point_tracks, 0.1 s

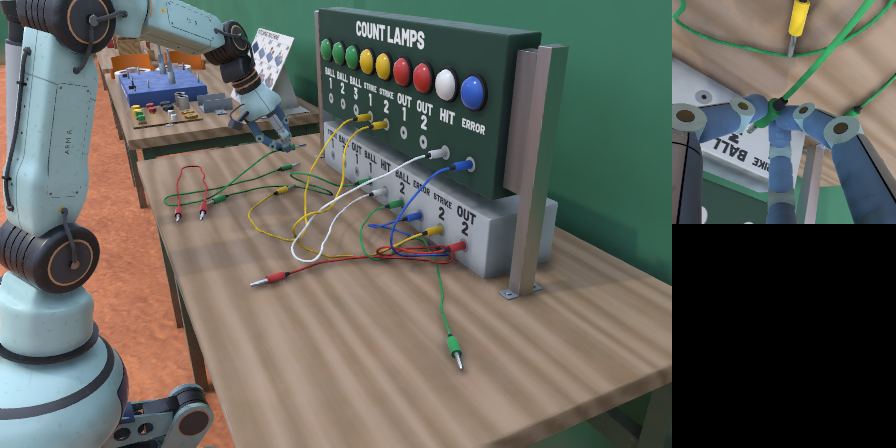R -121 -179 1227, 41 74 53, -48 -32 82, 4, tips 0 -22 144, 1 1 144, -7 0 146. Base. Camera 473, -3 -90 -43
0: (255.5, 98.4, 1.163)
1: (283.6, 145.2, 1.217)
2: (279.3, 143.0, 1.237)
3: (0.000, -0.022, 0.144)
4: (0.001, 0.001, 0.144)
5: (-0.007, 0.000, 0.146)
base: (0.000, 0.000, 0.000)

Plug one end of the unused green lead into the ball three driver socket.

0: (266.4, 114.9, 1.187)
1: (296.2, 161.5, 1.229)
2: (286.7, 156.4, 1.273)
3: (0.000, 0.007, 0.128)
4: (-0.031, -0.018, 0.109)
5: (0.030, -0.018, 0.108)
